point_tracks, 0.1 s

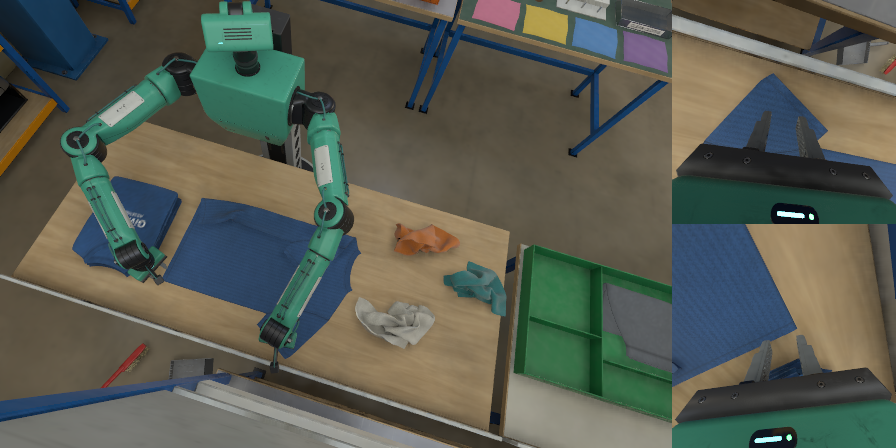R -631 170 1228, -8 37 92, -55 76 -35, 34. L -190 397 1163, -10 43 90, -98 -22 0, 35. Base. Camera 2123, 8 -37 -93
0: (143.8, 261.4, 1.117)
1: (164.0, 264.4, 1.237)
2: (152.8, 276.7, 1.218)
10: (276.7, 335.4, 1.056)
11: (270.9, 338.4, 1.163)
12: (286.6, 341.9, 1.164)
base: (0.000, 0.000, 0.000)

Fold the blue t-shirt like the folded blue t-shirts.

0: (147.2, 261.4, 1.130)
1: (166.0, 263.8, 1.251)
2: (156.8, 277.0, 1.231)
10: (278.0, 335.2, 1.068)
11: (271.4, 338.0, 1.176)
12: (288.0, 342.3, 1.175)
